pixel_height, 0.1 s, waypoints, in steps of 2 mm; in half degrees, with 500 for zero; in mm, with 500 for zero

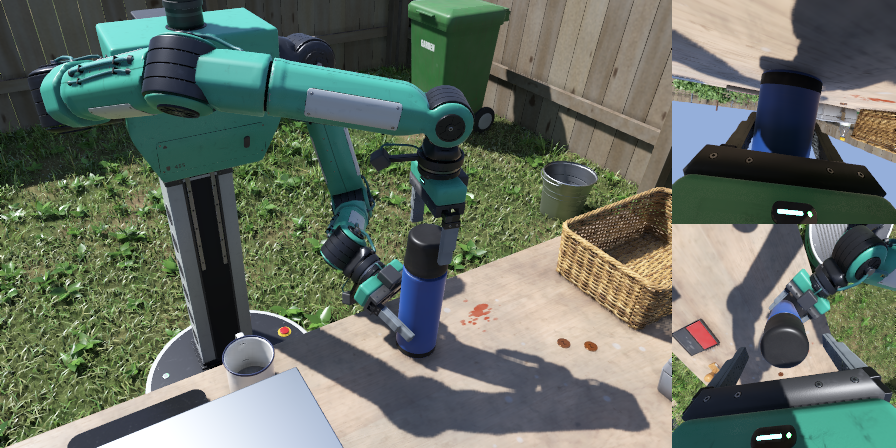R 156 505 692, 0 100 0, -23 0 97, 110. L 159 703 689, 69 34 -64, 69 -1 73, 73. Camera 1647, 0 57 82, 100 0 0

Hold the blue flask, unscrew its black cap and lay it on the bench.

R427251554500501500500 L420321472500500499490
